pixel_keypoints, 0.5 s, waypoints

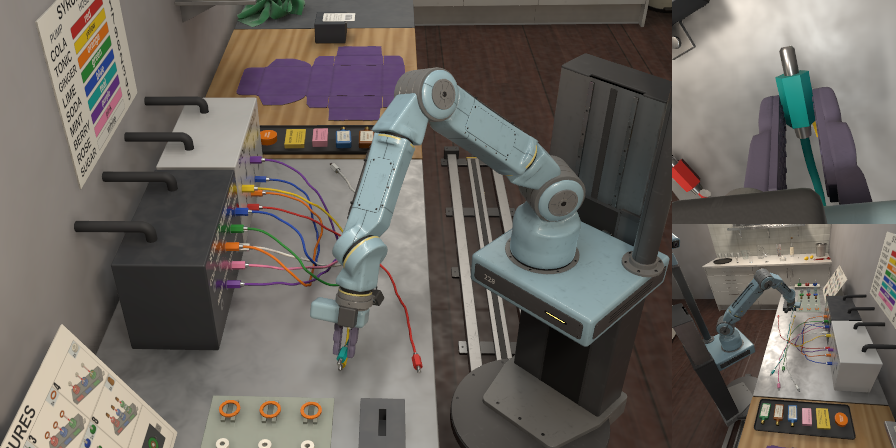R 23 237 1490, -11 97 21, -95 -16 27, 16. Base. Camera 1128, -3 -81 -58

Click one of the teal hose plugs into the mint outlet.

R504571503493661508485654508 B500500500
